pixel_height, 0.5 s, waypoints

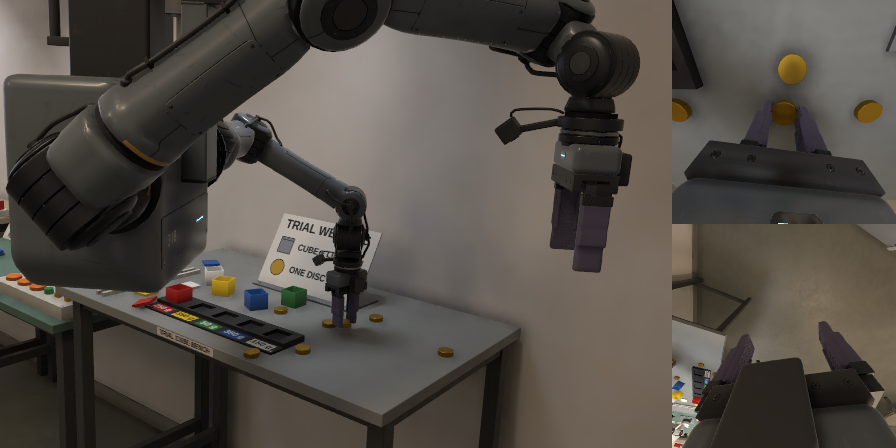R 285 175 761, 0 100 0, -7 0 -100, 94. L 47 561 1563, 0 100 0, 74 0 67, 35. Base. Camera 595, 1 20 98, 100 -5 0

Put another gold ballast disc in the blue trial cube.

R573248419 L319290089500504500466 B500500500
